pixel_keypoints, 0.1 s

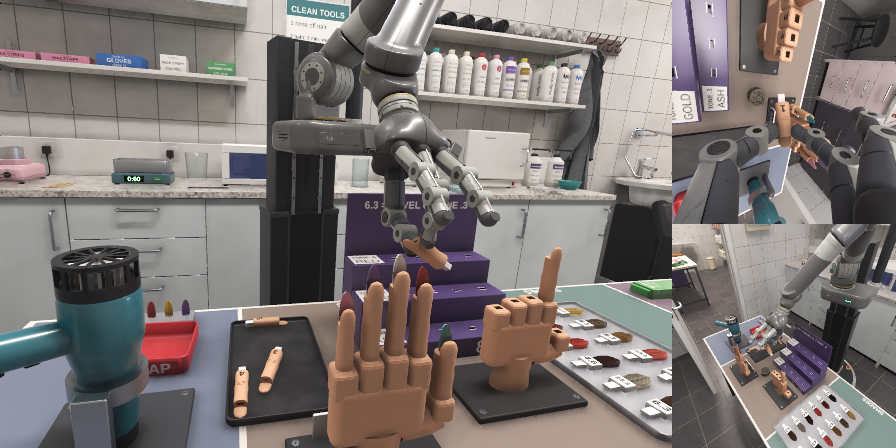R 110 15 500, 9 94 -32, 34 -33 -88, 15, tips 0 -20 175, 30 96 176, 0 19 178, -30 95 176. Camera 342, 5 -97 -22

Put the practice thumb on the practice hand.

R587392511599511483611502515t500507497i500499501m500488496r500500499
